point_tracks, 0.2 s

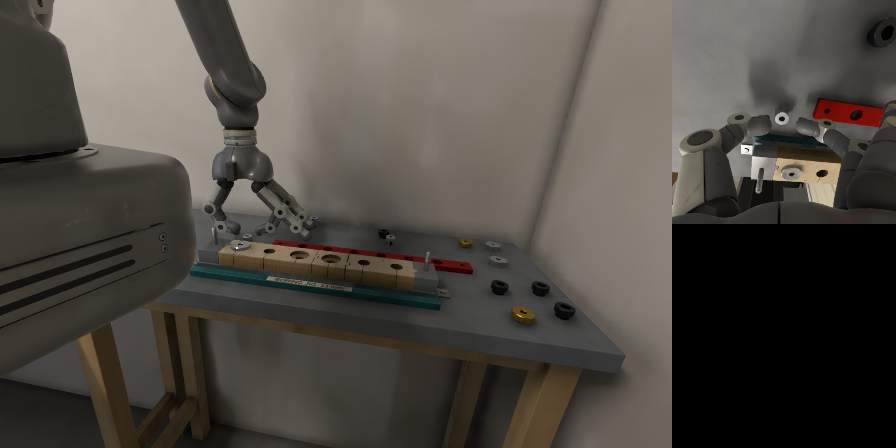R -181 18 626, -2 94 33, 100 3 -4, 30, tips 0 -28 158, 30 125 156, 0 25 160, -30 125 157. Base. Camera 268, 5 -94 -33
0: (242.4, 173.8, 0.586)
1: (235.4, 231.3, 0.627)
2: (259.1, 232.1, 0.625)
3: (0.000, -0.028, 0.158)
4: (0.030, 0.125, 0.156)
5: (0.000, 0.025, 0.160)
6: (-0.030, 0.125, 0.157)
base: (0.000, 0.000, 0.000)

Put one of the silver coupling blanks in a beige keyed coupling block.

0: (242.5, 176.9, 0.588)
1: (235.6, 234.0, 0.629)
2: (259.1, 234.9, 0.627)
3: (0.000, -0.030, 0.158)
4: (0.030, 0.126, 0.157)
5: (0.000, 0.024, 0.160)
